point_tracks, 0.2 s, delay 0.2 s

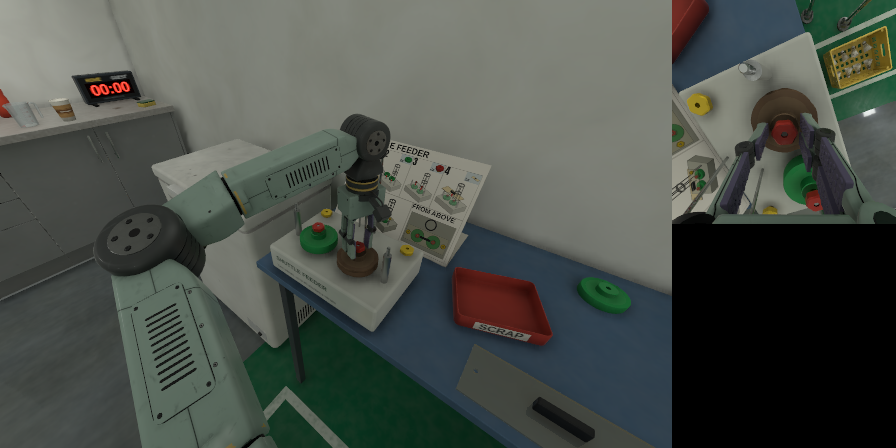R 52 45 620, 1 81 59, -88 29 -38, 40. Base. Camera 514, 0 -80 -59
0: (360.0, 197.7, 0.549)
1: (368.5, 238.7, 0.631)
2: (346.5, 246.8, 0.609)
base: (0.000, 0.000, 0.000)

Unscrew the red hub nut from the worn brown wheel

0: (360.4, 197.5, 0.550)
1: (370.3, 245.6, 0.612)
2: (345.4, 239.8, 0.629)
